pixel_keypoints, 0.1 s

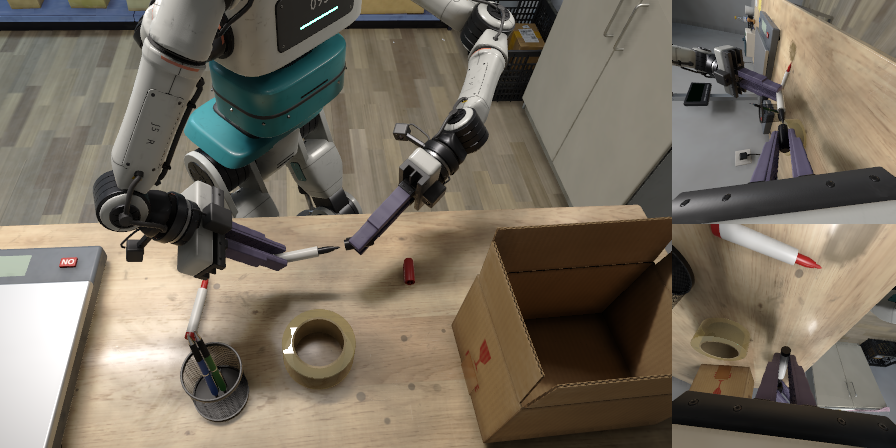R -95 52 785, 66 31 68, -14 -84 52, 15. L 38 31 785, -69 72 -12, 11 27 96, 17. Camera 748, 4 -60 -80

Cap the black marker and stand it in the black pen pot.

R380512501443554506441538496 L571450500521531490521526510
